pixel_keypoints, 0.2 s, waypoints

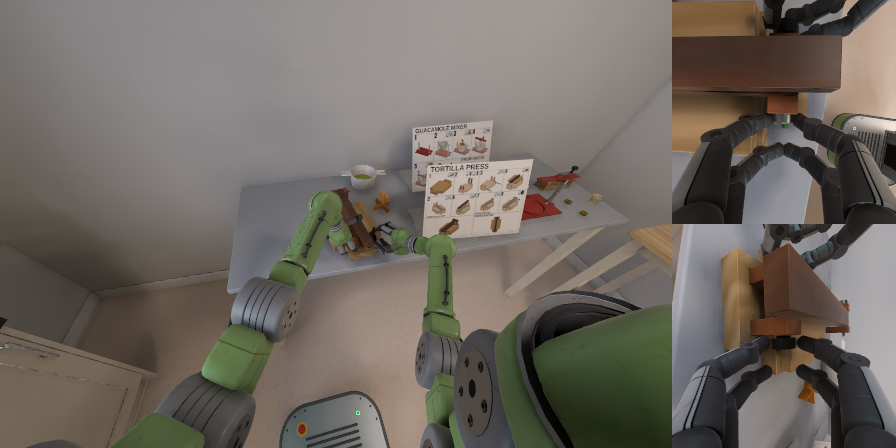R 162 47 853, -55 -11 83, -19 -95 -25, 28, tips 19 -22 147, 18 22 147, -18 22 147, -18 -22 147. L 38 80 824, 27 52 81, 34 74 -59, 18, tips 18 16 146, 18 -19 146, -18 -6 143, -18 6 143. Base. Camera 730, 0 -68 -74

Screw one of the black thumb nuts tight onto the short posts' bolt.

R565521498542523496540512505t500505500i500494500m500495500r500505500 L501507500510534505508527495t500487495i503518493m500506496r500493497 B500500500
